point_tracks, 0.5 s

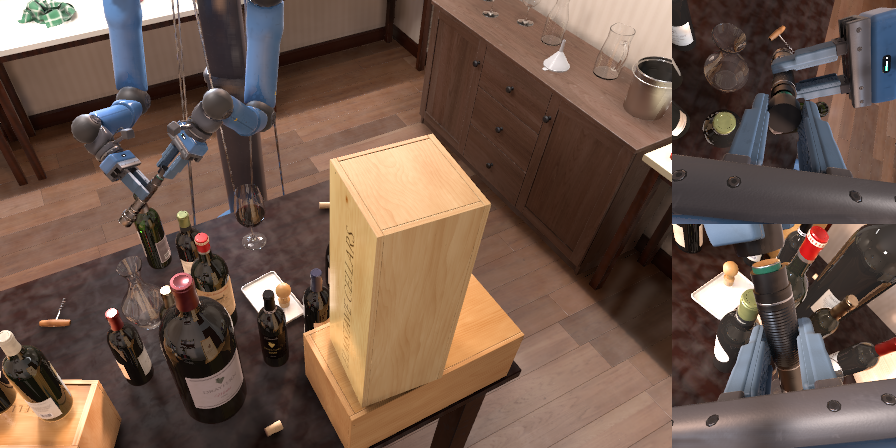R -497 -83 1508, 67 74 5, -20 25 -95, 27. L -436 -142 1480, -66 68 33, -56 -73 39, 29. Base. Camera 2188, 1 -69 -73
0: (113.6, 157.3, 1.502)
1: (149.9, 189.6, 1.530)
2: (140.7, 193.1, 1.486)
10: (192.7, 133.9, 1.441)
11: (161.5, 161.3, 1.490)
12: (170.1, 174.6, 1.471)
base: (0.000, 0.000, 0.000)

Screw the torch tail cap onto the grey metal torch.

0: (113.7, 157.1, 1.502)
1: (147.4, 190.4, 1.518)
2: (143.5, 191.9, 1.498)
10: (195.2, 135.0, 1.451)
11: (164.3, 165.5, 1.487)
12: (167.8, 170.9, 1.479)
